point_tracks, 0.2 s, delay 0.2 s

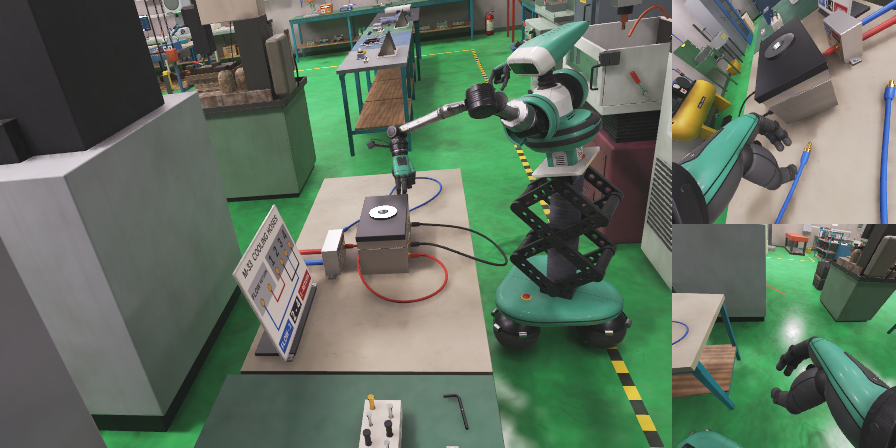R 754 -635 2377, -15 99 5, -81 -16 56, 26, tips 15 26 124, 24 67 125, 6 67 125, -10 40 66, -21 39 60. L 236 -114 1884, 8 89 46, -9 -45 89, 28, tips 15 -25 125, 24 -69 125, 7 -68 125, -10 -40 66, -21 -39 59. Base. Camera 880, -14 -88 -45
0: (501.2, 61.0, 2.371)
1: (501.7, 86.8, 2.364)
2: (492.0, 86.8, 2.390)
3: (0.015, 0.026, 0.124)
4: (0.024, 0.067, 0.125)
5: (0.006, 0.067, 0.125)
6: (-0.010, 0.040, 0.066)
7: (-0.021, 0.039, 0.060)
10: (398.1, 161.5, 1.829)
11: (397.6, 189.6, 1.906)
12: (400.3, 194.7, 1.863)
13: (0.015, -0.025, 0.125)
14: (0.024, -0.069, 0.125)
15: (0.007, -0.068, 0.125)
16: (-0.010, -0.040, 0.066)
17: (-0.021, -0.039, 0.059)
base: (0.000, 0.000, 0.000)

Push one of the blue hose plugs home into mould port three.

0: (501.2, 61.0, 2.371)
1: (501.7, 86.8, 2.364)
2: (491.9, 86.8, 2.390)
3: (0.016, 0.026, 0.124)
4: (0.025, 0.067, 0.125)
10: (396.6, 163.6, 1.824)
11: (395.0, 192.1, 1.898)
12: (400.2, 196.7, 1.857)
16: (-0.010, -0.040, 0.065)
17: (-0.021, -0.039, 0.060)
